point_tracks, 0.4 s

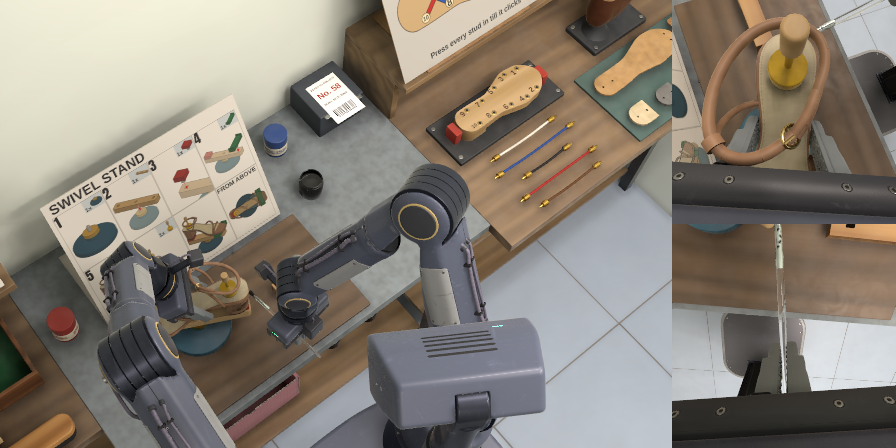R -68 203 1765, -2 48 88, 66 -65 37, 5. L -248 145 1805, 45 32 83, 22 86 -46, 50. Base. Camera 2590, 4 -48 -88
0: (297.0, 307.8, 1.660)
1: (293.1, 339.2, 1.760)
2: (302.4, 329.7, 1.770)
10: (163.2, 283.2, 1.705)
11: (204.9, 317.9, 1.788)
12: (198.9, 284.1, 1.821)
base: (0.000, 0.000, 0.000)

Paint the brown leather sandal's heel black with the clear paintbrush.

0: (295.3, 322.6, 1.645)
1: (291.8, 352.6, 1.746)
2: (299.4, 345.0, 1.754)
10: (163.1, 283.4, 1.706)
11: (204.2, 313.5, 1.794)
12: (199.5, 288.2, 1.818)
